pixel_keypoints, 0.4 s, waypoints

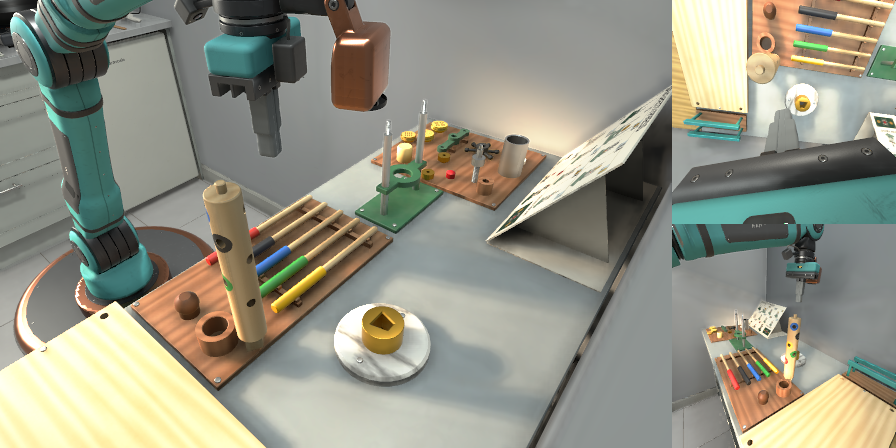R -74 -89 491, 2 79 61, 34 -58 74, 0. Camera 580, -2 -79 -61

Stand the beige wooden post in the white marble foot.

R395215505401404468423364540
